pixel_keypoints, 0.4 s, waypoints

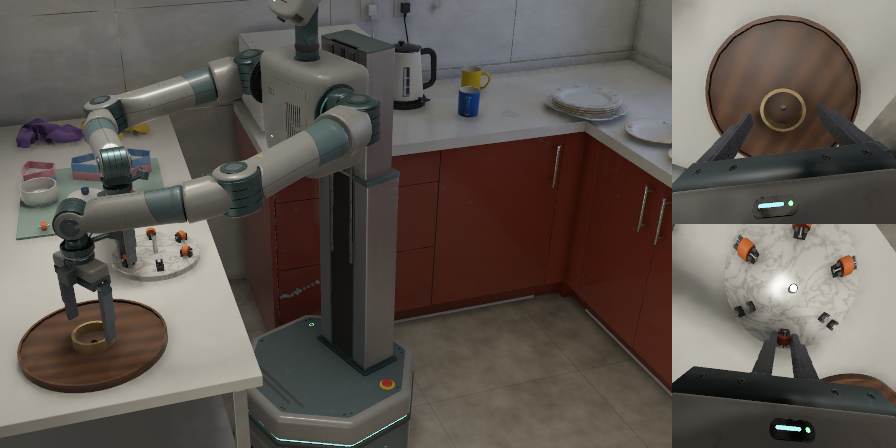R -527 81 2072, 0 88 48, 75 32 -58, 25. L -534 217 1788, 0 88 48, 79 29 -54, 120. Base. Camera 1104, 0 -88 -48

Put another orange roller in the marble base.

R286486502289545500297552503 L248577500277664500236630500 B500500500
